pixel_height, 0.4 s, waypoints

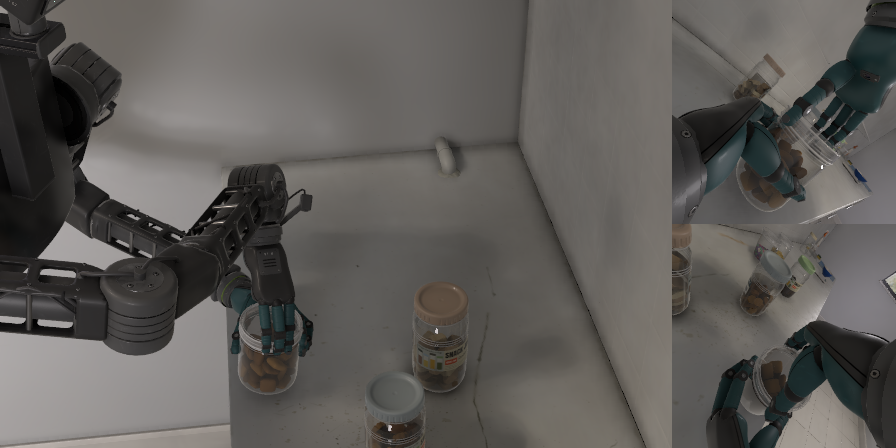R -136 1203 1290, -12 99 1, 27 4 -96, 95, tips 11 -9 124, 22 101 125, 5 101 125, -12 99 122. L -143 1250 1294, 8 12 -99, -100 4 -8, 92, tips 13 14 122, 20 -95 126, 3 -93 126, -13 -90 122. Base. Camera 1349, -2 61 79, 100 3 0

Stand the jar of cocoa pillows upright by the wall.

R274323144499507500485t515542502i496480503m498478499r500496501 L273342100500497500485t503473503i500525500m501513499r500507501 B500500500
